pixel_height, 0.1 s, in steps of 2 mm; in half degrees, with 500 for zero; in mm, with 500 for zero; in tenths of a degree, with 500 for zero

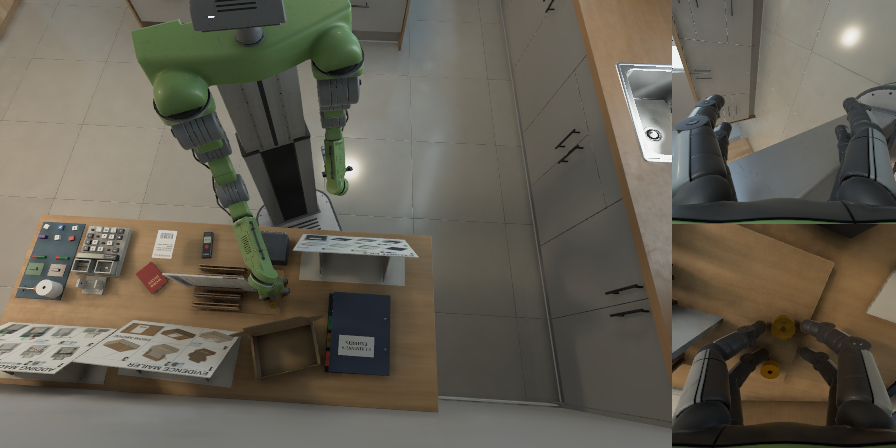R -234 1396 264, 0 100 0, 97 0 26, 36, tips 18 -26 147, 18 26 146, -18 26 147, -18 -26 147. L -31 1501 906, -15 57 81, 17 82 -55, 126, tips 19 74 147, 18 -74 146, -18 -74 147, -18 74 147. Base. Camera 2199, 0 93 36, 100 0 0

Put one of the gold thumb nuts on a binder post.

R274291402500500500486t500506500i500493500m500492500r500508500 L328161349500500500500t500500500i500500500m500500500r500500500 B500500500
